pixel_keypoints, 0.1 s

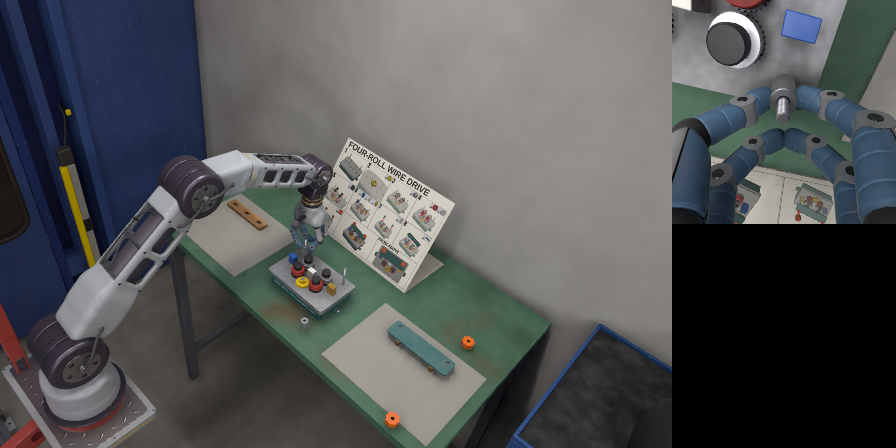R -79 55 1576, -9 77 64, -87 -37 32, 13, tips 18 -14 146, 18 15 146, -18 6 144, -18 -6 144. Base. Camera 1156, 9 -75 -65

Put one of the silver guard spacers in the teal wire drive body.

R474479500478530499466522501t500499500i500501500m500501500r500499500 B500500500
